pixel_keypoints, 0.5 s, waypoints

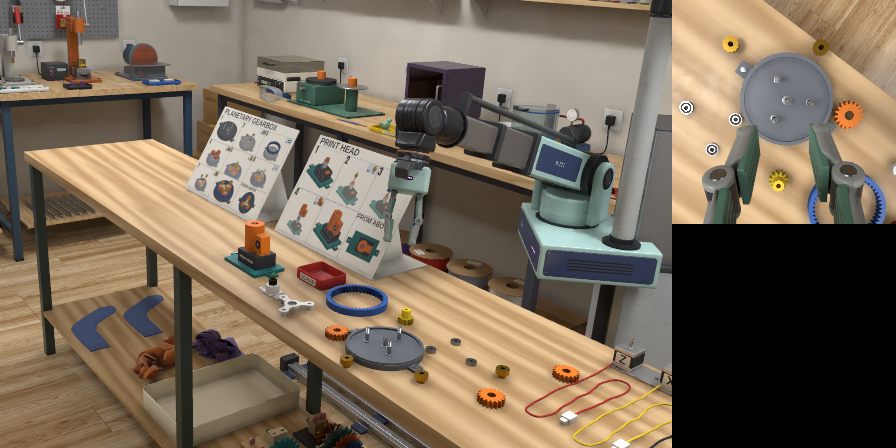R 122 23 1413, -16 99 2, -97 -16 20, 34. Base. Camera 707, 5 -95 -32

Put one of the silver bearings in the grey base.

R583482476588582473559575475
